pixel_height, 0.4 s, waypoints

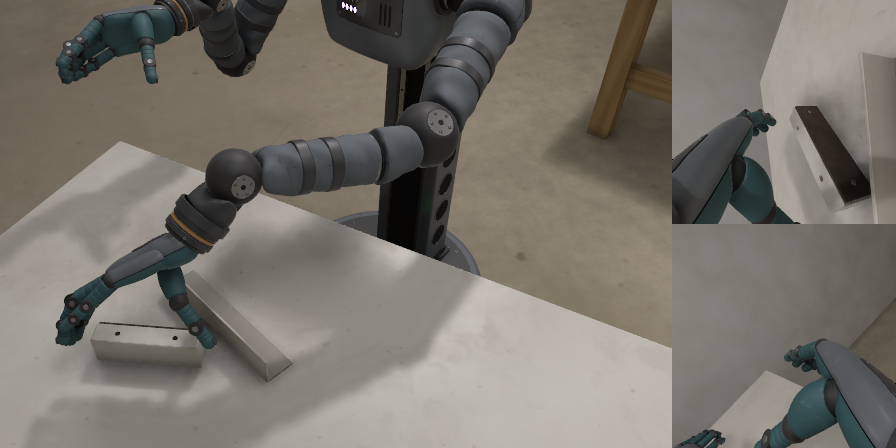R -303 516 843, -7 26 -96, -99 -13 4, 96, tips 15 -12 123, 21 106 124, 4 106 125, -13 107 122, -28 104 102. L -217 662 496, -3 77 -64, 100 0 -5, 96, tips 15 30 112, 21 -124 112, 4 -124 113, -13 -125 109, -29 -118 92. Camera 724, 1 69 73, 100 -1 0

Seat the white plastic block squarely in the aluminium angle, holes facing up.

R107069209500500500500 L148330043500505500500t500500499i500500500m500501500r500500500l499498497
